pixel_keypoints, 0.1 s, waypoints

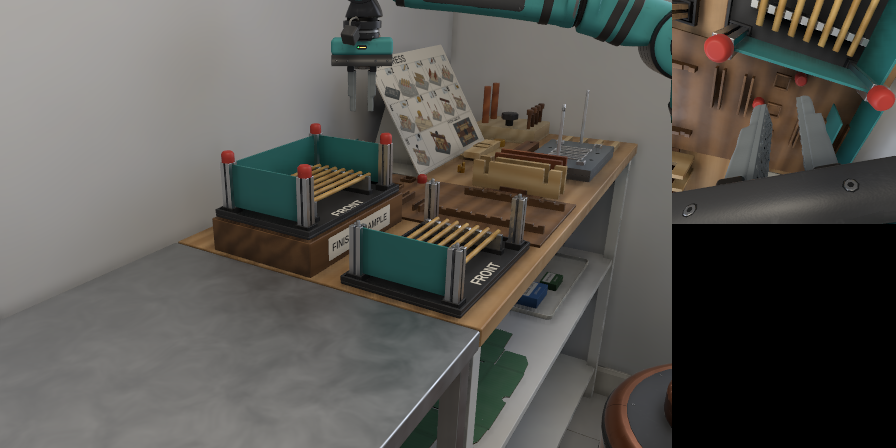R 49 -227 1188, 1 93 36, -100 -1 6, 22. Base. Camera 439, -1 -93 -36

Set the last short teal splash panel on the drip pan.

R517199568527292562507291570 B500500500
